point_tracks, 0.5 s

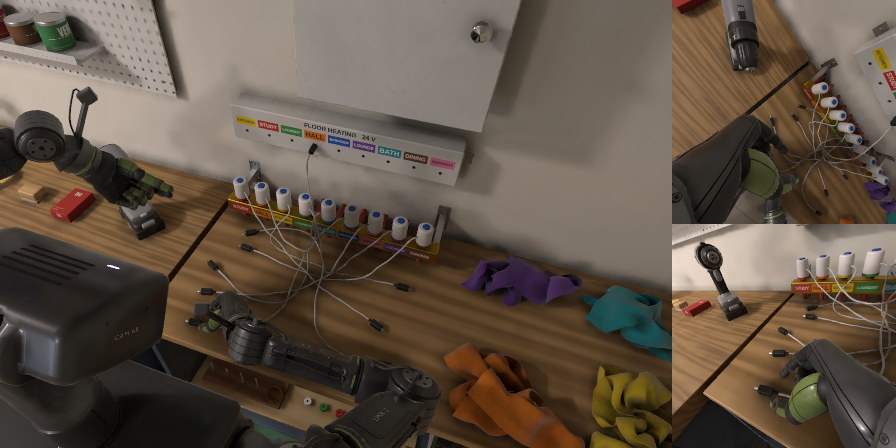R -282 205 969, -71 38 59, 19 -70 69, 15, tips 15 26 124, 15 68 126, 6 43 75, -10 40 66, -22 39 60. L -331 -65 859, 89 36 29, 36 -17 -91, 16, tips 15 -25 125, 15 -68 125, 7 -44 74, -10 -40 66, -21 -39 59. Base. Camera 875, 1 -70 -72
0: (238.3, 301.2, 0.899)
1: (203.0, 323.4, 0.957)
2: (209.2, 309.8, 0.981)
3: (0.015, 0.026, 0.124)
4: (0.015, 0.068, 0.126)
5: (0.006, 0.043, 0.075)
6: (-0.010, 0.040, 0.066)
7: (-0.022, 0.039, 0.060)
10: (100.3, 165.1, 0.825)
11: (164.7, 187.3, 0.843)
12: (164.5, 191.8, 0.876)
13: (0.015, -0.025, 0.125)
14: (0.015, -0.068, 0.125)
15: (0.007, -0.044, 0.074)
16: (-0.010, -0.040, 0.066)
17: (-0.021, -0.039, 0.059)
base: (0.000, 0.000, 0.000)

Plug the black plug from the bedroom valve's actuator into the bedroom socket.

0: (230.0, 305.1, 0.916)
1: (196.9, 324.7, 0.978)
2: (200.9, 315.9, 0.994)
3: (0.015, 0.034, 0.125)
4: (0.016, 0.057, 0.126)
5: (0.006, 0.043, 0.074)
7: (-0.021, 0.039, 0.060)
10: (100.2, 165.1, 0.825)
11: (164.6, 187.3, 0.843)
12: (164.4, 191.8, 0.875)
